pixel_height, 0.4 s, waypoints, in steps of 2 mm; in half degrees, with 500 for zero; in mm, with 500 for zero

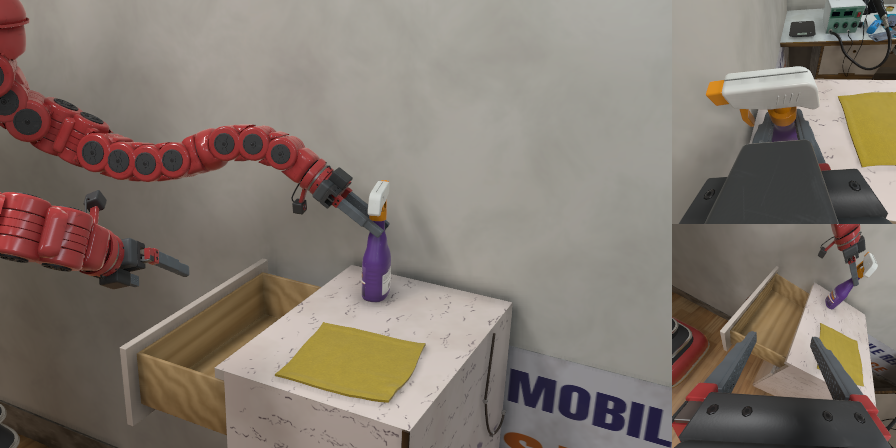R -279 554 1187, 34 57 74, 93 -30 -20, 80. L 88 585 1480, 78 55 -30, -35 0 -94, 28. Camera 1590, 0 36 93, 100 -1 0

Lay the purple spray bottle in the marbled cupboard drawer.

R156274518500500500500 L379217512500500500482
